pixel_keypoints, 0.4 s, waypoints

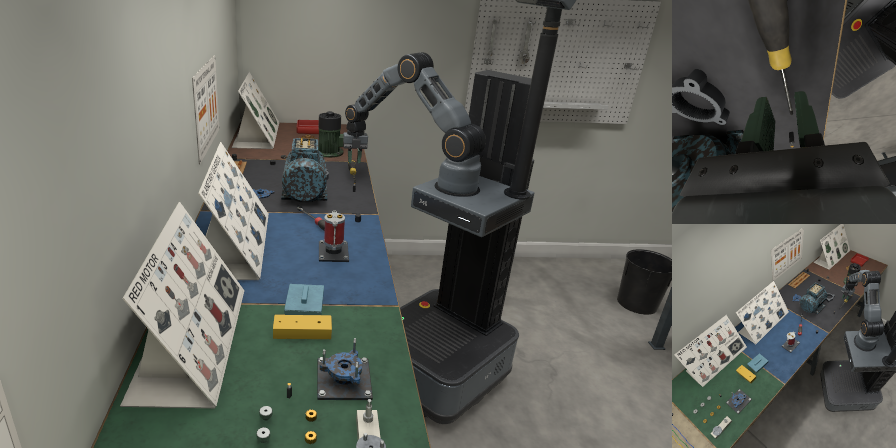R 75 -264 2230, -4 92 38, 100 1 7, 26. Base. Camera 840, 4 -89 -45

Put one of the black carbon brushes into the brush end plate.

R523380430514415452525414453 B500500500
